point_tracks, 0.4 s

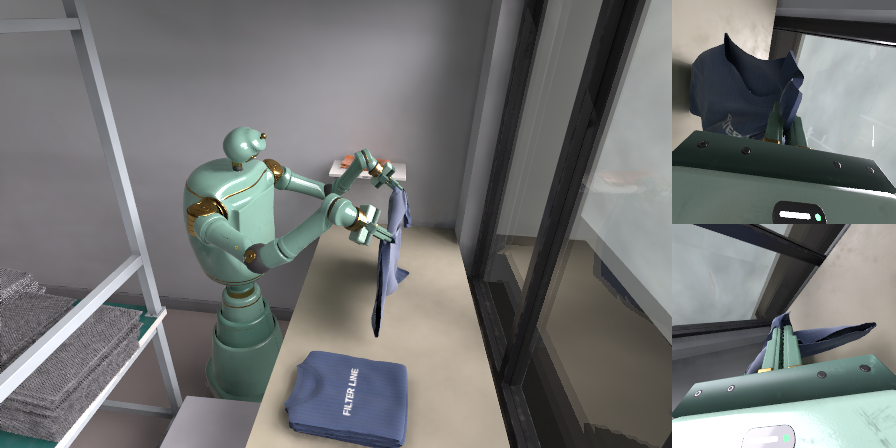R 156 39 1212, 75 38 54, -34 92 -17, 3. L 278 -155 1765, 76 60 25, 64 -64 -43, 5. Base. Camera 1877, 1 -88 -47
0: (357.9, 220.8, 1.147)
1: (387.5, 232.5, 1.214)
2: (385.1, 239.4, 1.210)
10: (377.7, 170.9, 1.735)
11: (399.8, 186.0, 1.759)
12: (395.7, 189.9, 1.770)
base: (0.000, 0.000, 0.000)

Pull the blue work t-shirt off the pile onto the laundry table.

0: (357.8, 220.8, 1.147)
1: (387.3, 232.6, 1.213)
2: (385.0, 239.2, 1.210)
10: (377.7, 170.9, 1.735)
11: (399.7, 186.0, 1.760)
12: (395.8, 189.8, 1.771)
base: (0.000, 0.000, 0.001)
